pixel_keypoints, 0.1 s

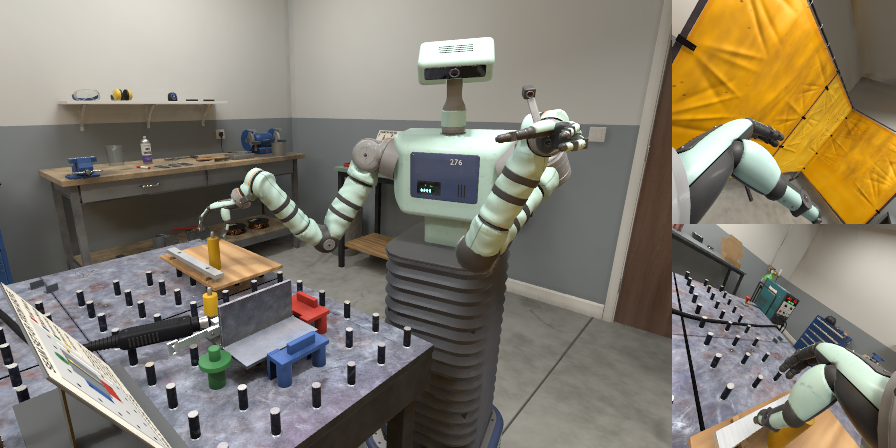R -363 22 1198, -28 96 9, -95 -29 14, 53, tips 12 7 105, 18 72 105, 4 72 105. L 279 -121 581, -86 22 -46, -50 -19 85, 81, tips 13 10 103, 18 -89 104, 3 -89 105. Base. Camera 1313, -1 -96 -28

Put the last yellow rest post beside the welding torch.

R388446522388509511365498522t500500500i500500500m500500500 L742357500t500500500 B500500500
